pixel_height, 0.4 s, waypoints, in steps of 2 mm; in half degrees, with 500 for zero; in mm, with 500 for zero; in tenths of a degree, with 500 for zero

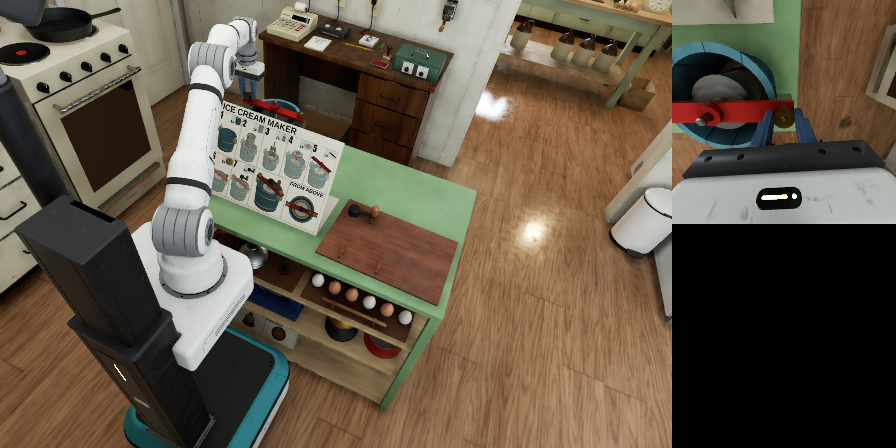R -228 762 1298, 0 100 1, -94 0 33, 29. Base. Camera 1751, 8 73 68, 99 -11 0

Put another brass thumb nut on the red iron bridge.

R248094493500577500471 B500500500
